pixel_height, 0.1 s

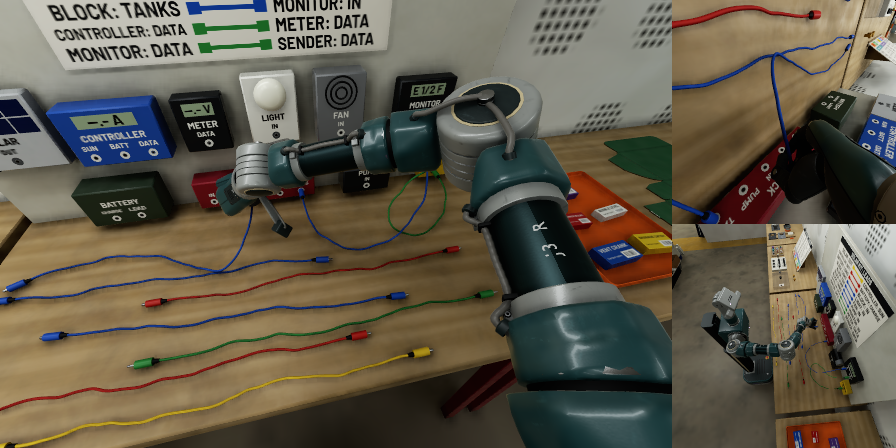R -192 433 514, 9 58 81, -89 41 -19, 0, tips 25 46 101, 18 56 108, 6 44 68, -10 40 60, -21 40 55. Base. Head -12 45. Camera 523, 0 71 71, 100 0 0

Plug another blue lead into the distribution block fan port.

R250201113500500500517t492476507i498511499m500500506r499501502l500500501 B500500500
